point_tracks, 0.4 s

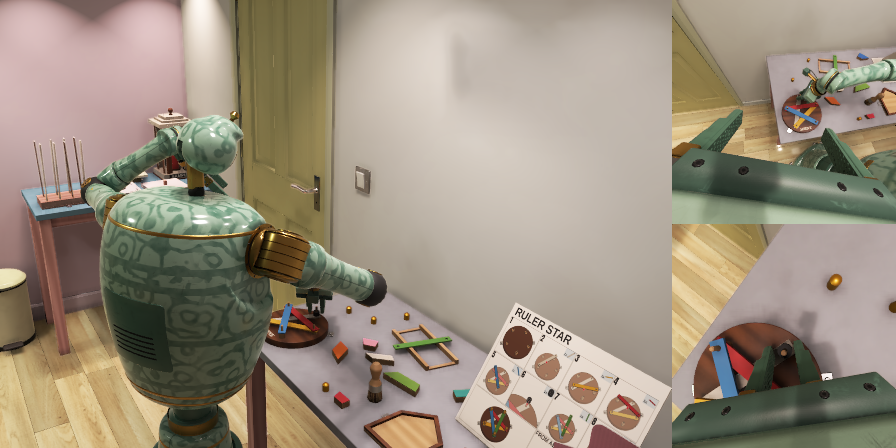R -63 268 1939, 2 73 68, 99 7 -10, 28. L -333 -100 1822, 62 65 44, 22 39 -89, 110. Base. Camera 970, 2 -94 -34
0: (313.6, 282.3, 1.857)
1: (307.8, 306.9, 1.942)
2: (322.8, 308.1, 1.937)
10: (193.9, 161.6, 1.770)
11: (224.4, 197.2, 1.764)
12: (221.8, 182.2, 1.880)
base: (0.000, 0.000, 0.000)

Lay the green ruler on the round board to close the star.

0: (319.6, 268.0, 1.829)
1: (312.7, 293.0, 1.917)
2: (332.6, 295.3, 1.905)
10: (193.9, 161.6, 1.769)
11: (224.4, 197.3, 1.764)
12: (221.8, 182.3, 1.880)
